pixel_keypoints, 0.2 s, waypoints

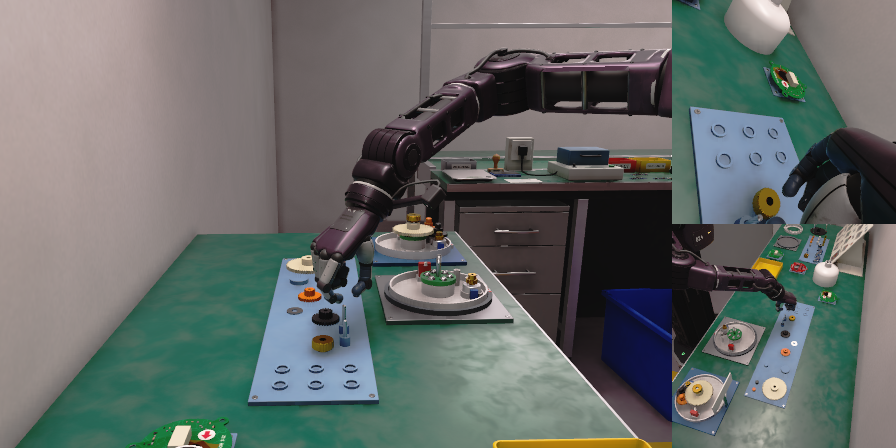R 14 97 705, 1 97 25, -73 18 -66, 9, tips 15 24 91, 14 55 92, 5 36 62, -9 34 55, -18 33 50. Base. Camera 332, -1 -97 -24

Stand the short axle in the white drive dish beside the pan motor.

R506480497516612500496623495t500500500i500499500m500500500r500500500l500500500
